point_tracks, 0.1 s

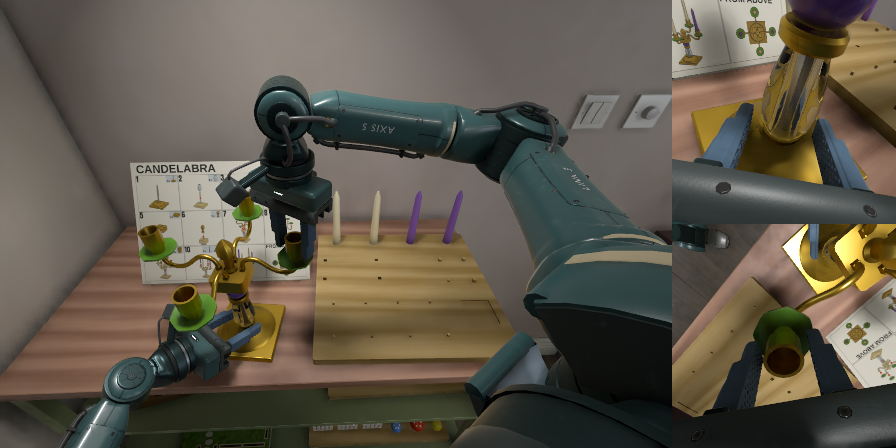R -66 31 471, -3 79 61, -86 -33 39, 41. L -187 198 604, 58 -19 79, 79 37 -48, 54. Base. Head -35 37. Camera 567, 0 -80 -61
0: (288.0, 175.6, 0.397)
1: (309.3, 249.8, 0.459)
2: (278.2, 235.9, 0.483)
10: (185.8, 351.9, 0.509)
11: (255.4, 330.1, 0.586)
12: (231.8, 310.7, 0.622)
base: (0.000, 0.000, 0.000)
head: (-0.619, 0.651)

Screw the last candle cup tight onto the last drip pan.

0: (288.2, 175.5, 0.397)
1: (299.3, 244.6, 0.468)
2: (287.6, 240.7, 0.474)
10: (186.2, 353.3, 0.511)
11: (255.4, 332.2, 0.589)
12: (232.1, 312.9, 0.625)
